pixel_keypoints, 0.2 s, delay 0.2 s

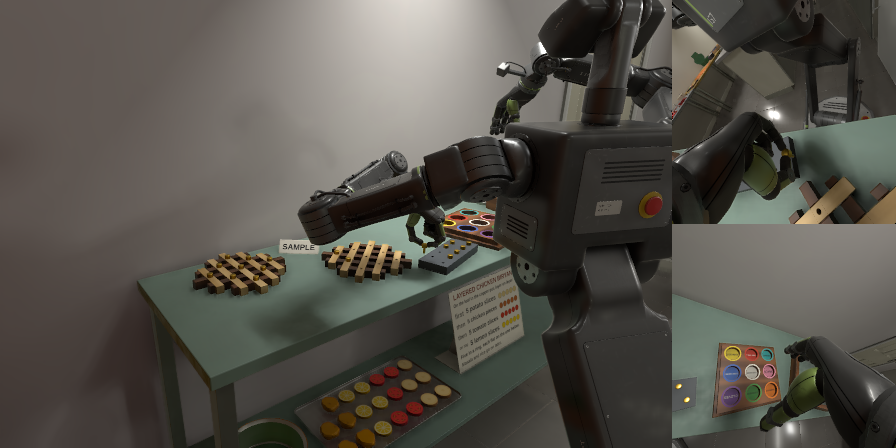R 477 -255 1245, 0 95 33, -22 -32 92, 96, tips 15 -12 123, 21 106 124, 4 106 125, -13 107 122, -28 104 102. L 228 59 1124, 0 95 32, -90 -14 42, 2, tips 18 -34 106, 19 -57 108, 7 -44 64, -10 -41 58, -21 -40 52. Base. Camera 484, 0 -95 -32

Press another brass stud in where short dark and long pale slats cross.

R673297500t500500500 L558465490555533488560533494t501491495i502510494m500499498r499499499l500498498
